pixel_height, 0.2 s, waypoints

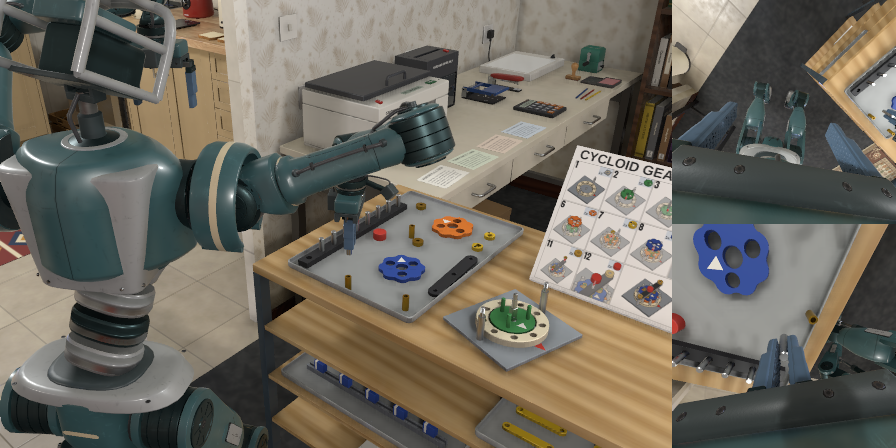R 21 685 1199, -2 100 0, -18 0 -98, 11. L -357 409 1310, 0 100 0, 98 0 -19, 110. Base. Camera 780, -1 47 88, 100 1 0

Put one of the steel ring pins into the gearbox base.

R392249109499502498489 L163099372 B500500500
